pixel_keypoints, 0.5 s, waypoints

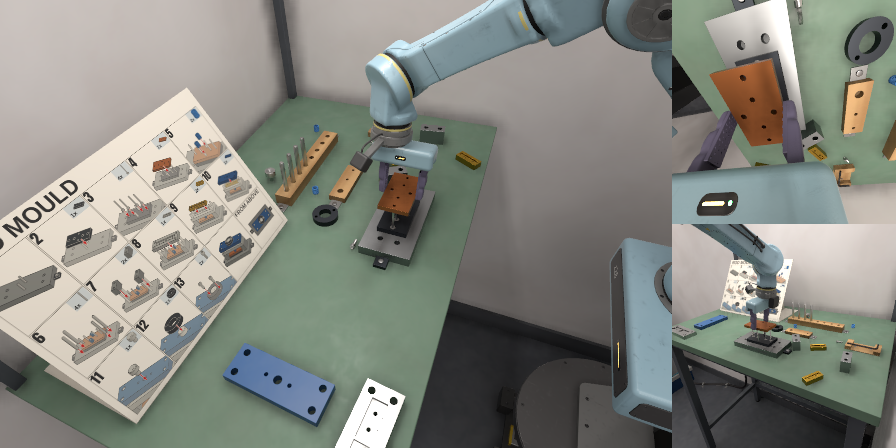R 92 -71 731, -1 80 60, -92 -25 32, 56. Camera 570, -6 -70 -71

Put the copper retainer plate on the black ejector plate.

R555348503566448505532437501
